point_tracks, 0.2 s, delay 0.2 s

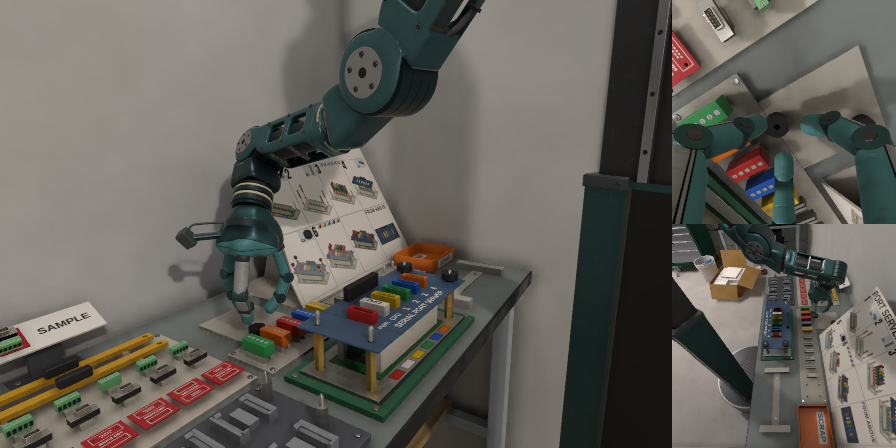R -129 128 670, -2 97 25, 10 -24 96, 35, tips 0 -26 152, 22 13 152, -23 13 152. Base. Camera 320, -3 -98 -22
0: (249.6, 231.0, 0.641)
1: (246.5, 313.7, 0.644)
2: (256.8, 298.4, 0.697)
3: (0.000, -0.026, 0.152)
4: (0.022, 0.013, 0.152)
5: (-0.023, 0.013, 0.152)
base: (0.000, 0.000, 0.000)

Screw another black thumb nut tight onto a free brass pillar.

0: (248.9, 247.4, 0.649)
1: (246.9, 328.5, 0.654)
2: (256.4, 313.2, 0.704)
3: (0.000, -0.023, 0.152)
4: (0.020, 0.012, 0.152)
5: (-0.021, 0.012, 0.152)
